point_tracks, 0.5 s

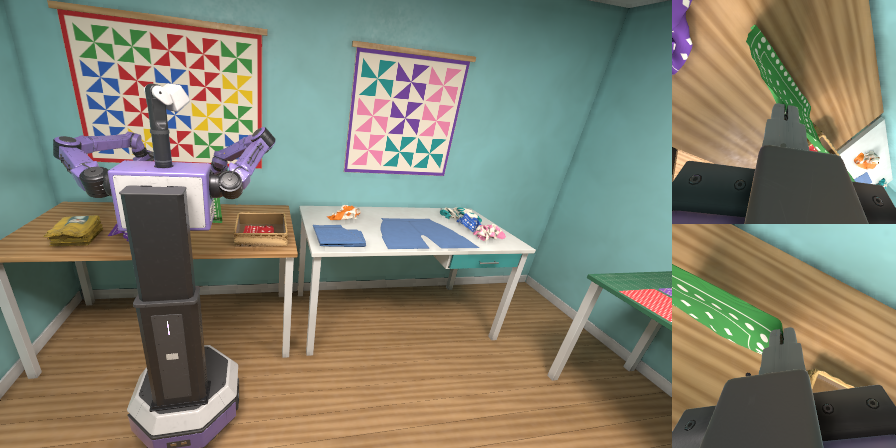R -700 -277 1890, -43 33 84, 70 -46 54, 2. L -1026 -284 1823, 14 72 68, 54 -63 55, 2. Base. Camera 881, 9 -91 -39
0: (217.7, 165.7, 1.789)
1: (213.5, 176.3, 1.884)
2: (216.8, 174.8, 1.896)
10: (141.2, 154.1, 1.741)
11: (154.6, 171.4, 1.829)
12: (151.3, 173.6, 1.817)
base: (0.000, 0.000, 0.000)

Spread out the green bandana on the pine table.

0: (217.6, 170.6, 1.779)
1: (213.2, 181.8, 1.871)
2: (216.2, 180.4, 1.883)
10: (140.2, 159.9, 1.728)
11: (154.0, 177.0, 1.816)
12: (150.2, 179.5, 1.802)
